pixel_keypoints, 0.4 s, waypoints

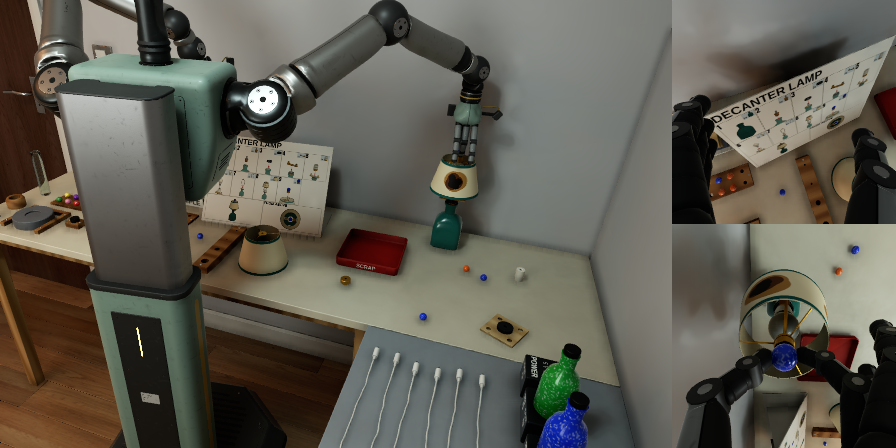R 375 -223 1476, -5 87 48, -16 47 -87, 20, tips 0 -19 144, 23 83 143, 0 18 146, -23 80 144. L -319 -359 1539, 34 52 78, 76 34 -56, 126, tips 0 76 145, 23 -74 147, 0 -74 147, -23 -74 147. Base. Camera 826, 5 -88 -48

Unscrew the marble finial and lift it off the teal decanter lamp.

R630329500620387494626390506t500519491i500495502m500470485r500497501 L377285500 B500500500
